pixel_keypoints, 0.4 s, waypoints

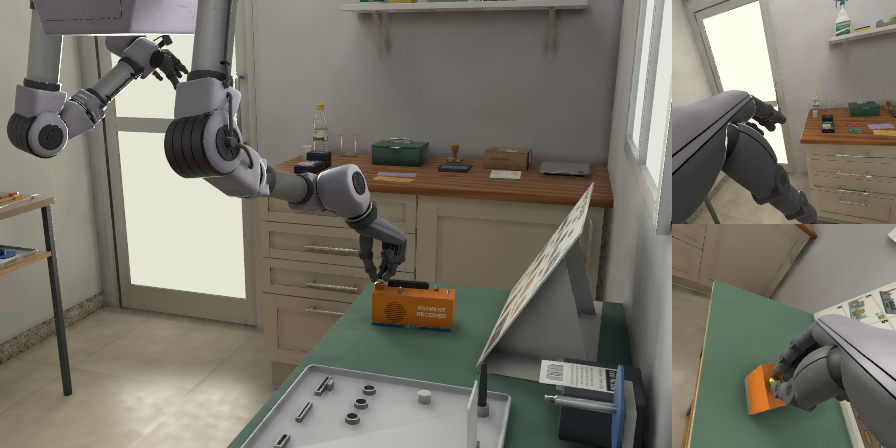R 85 102 1363, 0 97 24, 78 -15 61, 6, tips 15 38 124, 22 59 125, 5 58 124, -11 40 66, -27 38 59. L -401 -368 1763, 46 63 63, 18 62 -76, 96, tips 15 13 123, 26 -106 124, 5 -107 125, -16 -106 122, -40 -102 103. Base. Camera 550, -1 -97 -26

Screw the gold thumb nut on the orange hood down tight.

R542488498541578493542570504t499497501i500499500m500501501r500500500l500500500 L317233500346304500346273500t499500500i500501500 B500500500
